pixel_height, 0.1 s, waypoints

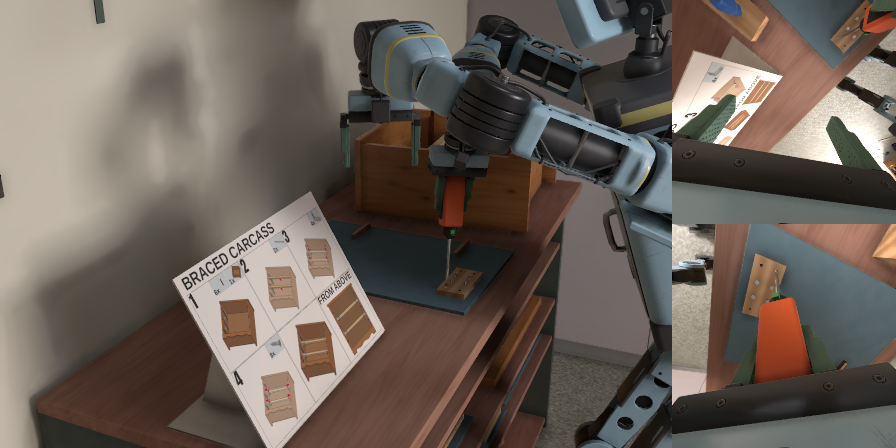R 221 564 1545, -11 99 11, -99 -10 -11, 42. L 70 415 1382, 1 100 0, 100 -1 -1, 110. Base. Camera 750, -1 36 93, 100 2 0

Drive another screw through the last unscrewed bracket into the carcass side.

R450203187501500500490 L380158335500500500500 B500500500
